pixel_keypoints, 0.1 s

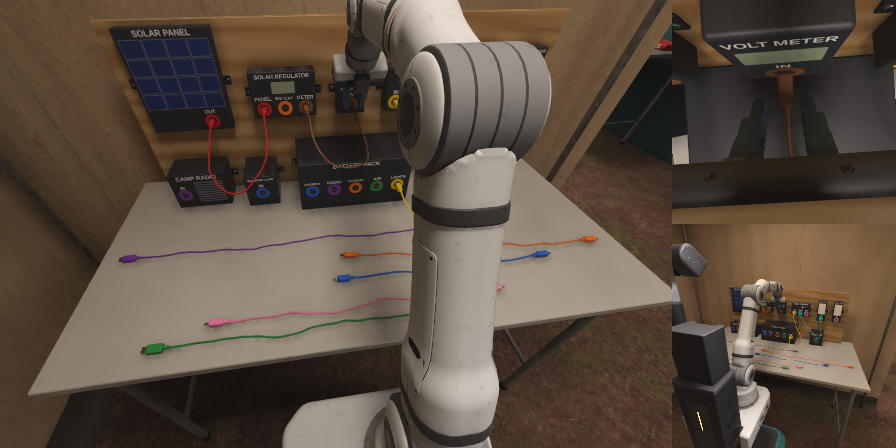R 42 -301 706, -7 29 96, 99 -11 11, 28. Base. Head -8 44. Camera 550, 0 -72 -70

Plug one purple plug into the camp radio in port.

R510255445490322448512318457
